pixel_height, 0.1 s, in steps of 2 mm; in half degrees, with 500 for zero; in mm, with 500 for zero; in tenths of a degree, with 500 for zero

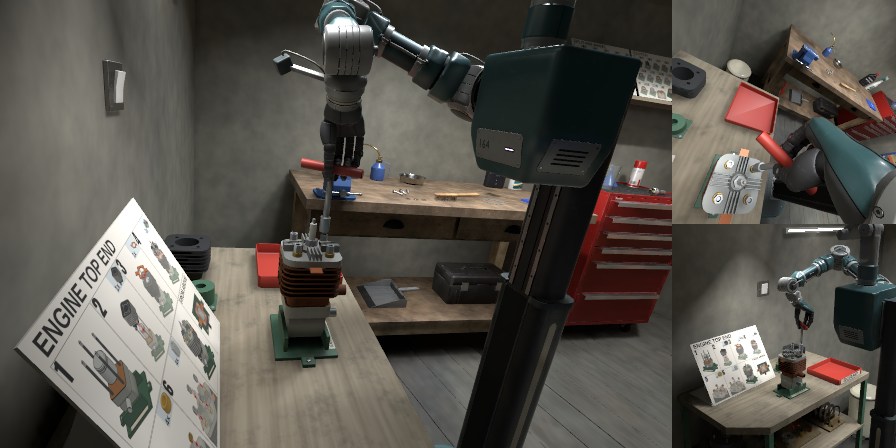R 3 129 714, 0 100 -10, 9 10 99, 4, tips 16 35 124, 20 53 125, 4 55 125, -13 49 122, -27 51 109. Base. Camera 1265, 4 30 95, 99 -12 0

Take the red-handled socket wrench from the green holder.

R329172568500500500496t498511497i500496499m500496498r501498499l500499500
